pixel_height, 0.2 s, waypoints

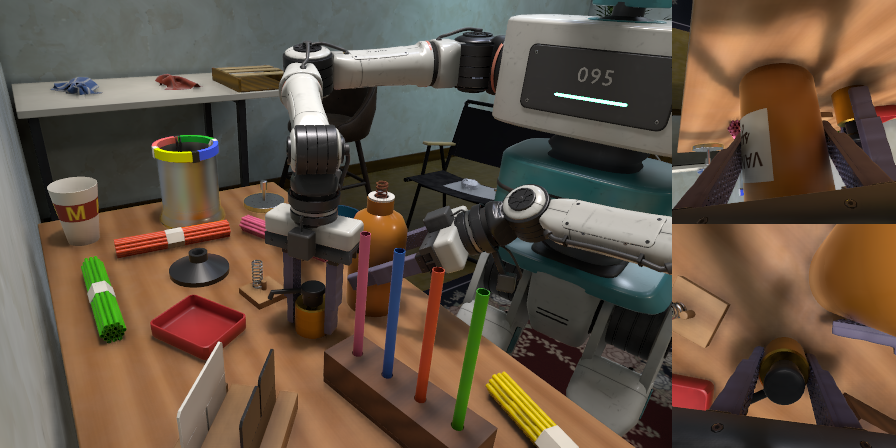R -21 444 600, 0 100 0, 91 0 -42, 50. L 64 398 677, -79 53 32, -38 0 -93, 86. Base. Camera 463, 1 43 90, 100 -3 0

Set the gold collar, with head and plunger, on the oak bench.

R311317018500499500519 L367264066499500499490 B500500500
